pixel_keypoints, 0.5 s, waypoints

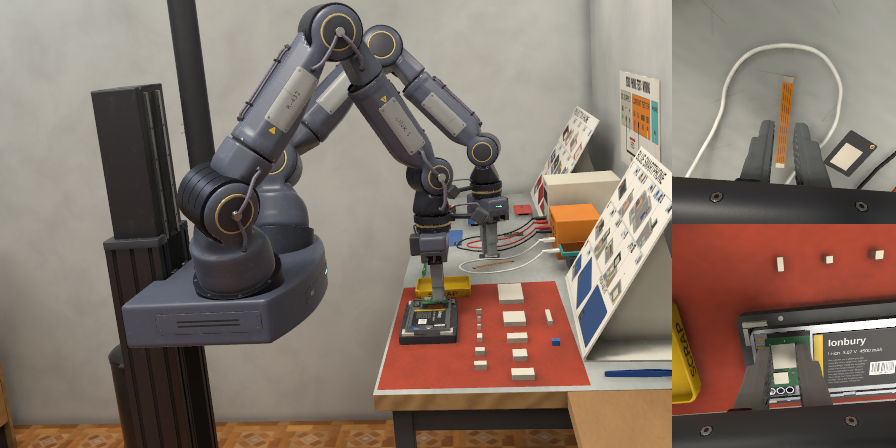R 192 128 1471, 10 97 21, -17 23 -96, 20. L 342 56 1751, 10 97 22, -28 -18 94, 16. Base. Camera 1286, -10 -97 -22

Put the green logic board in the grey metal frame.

R596512499601600498600608501 L648457500 B500500500
